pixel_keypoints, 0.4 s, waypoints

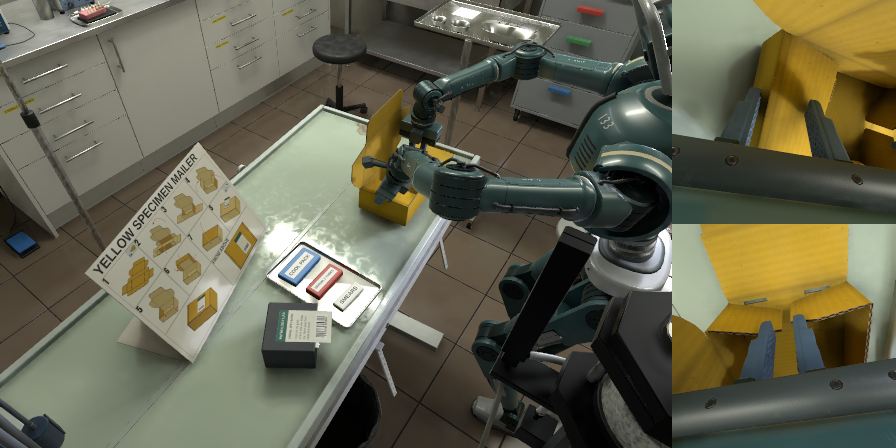R 242 -204 1361, -2 69 72, 86 38 -33, 20. L 130 -86 1247, -20 31 93, 48 -79 37, 45. Base. Camera 909, 0 -70 -72

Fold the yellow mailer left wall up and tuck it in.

R584354508574401505583406507 L561429548545456534536471530 B500500500
